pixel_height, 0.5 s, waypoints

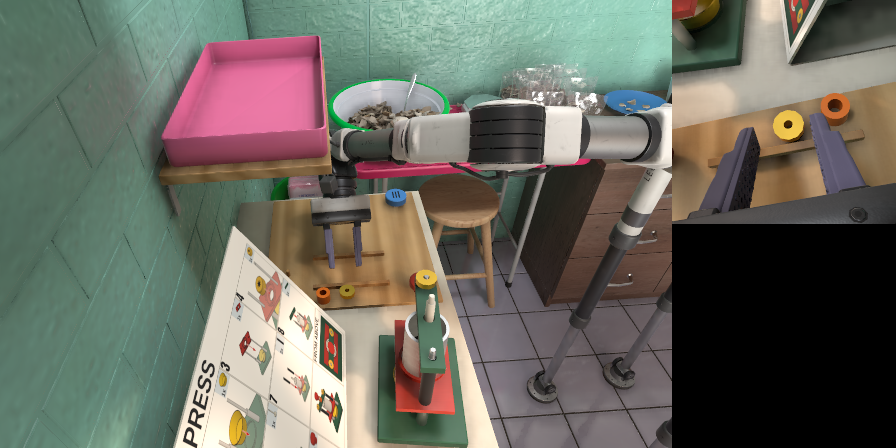R -12 608 593, 5 67 -74, -100 1 -6, 39. Base. Camera 678, -3 65 76, 100 5 0

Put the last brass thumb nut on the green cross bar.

R346287028500500500500 B500500500
